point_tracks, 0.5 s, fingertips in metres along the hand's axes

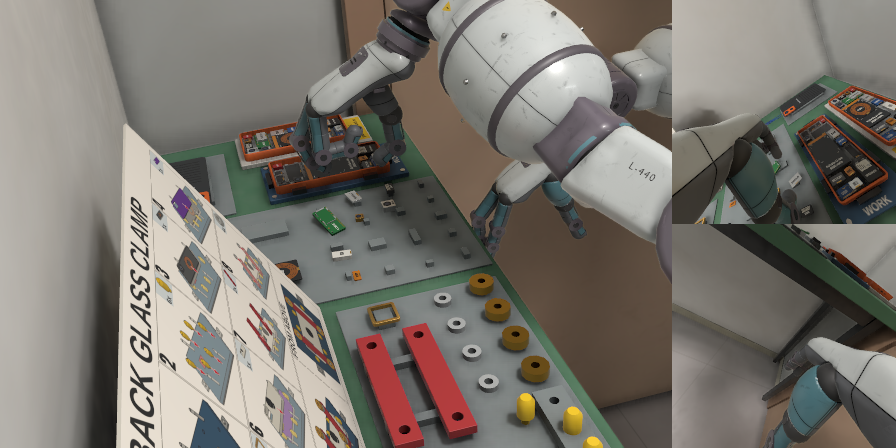R 308 22 1262, 20 81 54, -98 19 8, 119, tips 21 -14 152, 30 130 154, 6 130 154. L 21 -76 1041, 11 84 54, 98 -19 10, 34, tips 23 -20 142, 24 -94 140, 8 -54 93. Base. Camera 1407, -11 -84 -54
0: (525.4, 172.4, 1.197)
1: (575.5, 228.6, 1.257)
2: (487.3, 245.7, 1.267)
3 thumb: (0.021, -0.014, 0.152)
4 index: (0.030, 0.130, 0.154)
5 middle: (0.006, 0.130, 0.154)
10: (342.0, 78.0, 0.977)
11: (371.7, 160.6, 1.044)
12: (331.3, 168.2, 1.039)
13 thumb: (0.023, -0.020, 0.142)
14 index: (0.024, -0.094, 0.140)
15 middle: (0.008, -0.054, 0.093)
base: (0.000, 0.000, 0.000)

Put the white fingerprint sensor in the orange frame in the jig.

0: (525.4, 172.5, 1.197)
1: (575.5, 228.6, 1.257)
2: (487.3, 245.8, 1.267)
5 middle: (0.006, 0.130, 0.155)
10: (334.6, 104.7, 0.916)
11: (358.9, 192.1, 0.982)
12: (331.4, 197.1, 0.979)
13 thumb: (0.024, -0.033, 0.133)
14 index: (0.025, -0.080, 0.135)
